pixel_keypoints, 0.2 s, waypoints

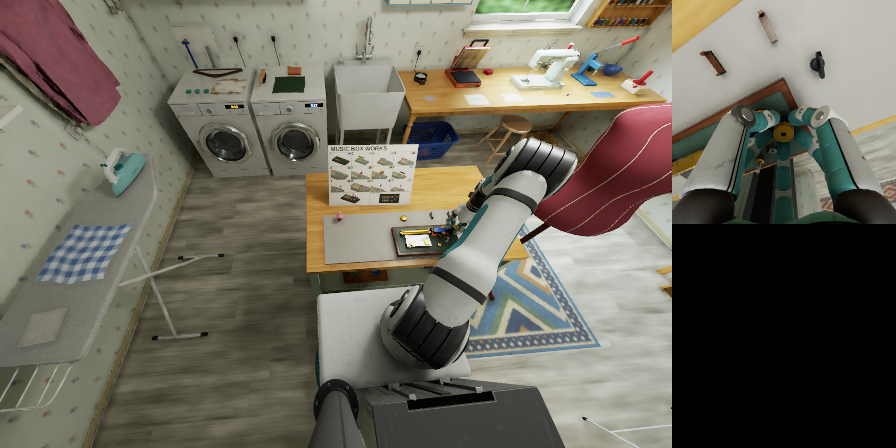R 543 13 1011, 0 53 84, 22 82 -52, 29, tips 0 -22 147, 21 -7 147, 13 19 147, -14 18 147, -22 -8 147. Base. Camera 941, 1 -54 -84

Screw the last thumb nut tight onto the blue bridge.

R632480500614498497623509503t500500500i499500500m500500500r501500500l499500500 B500500500
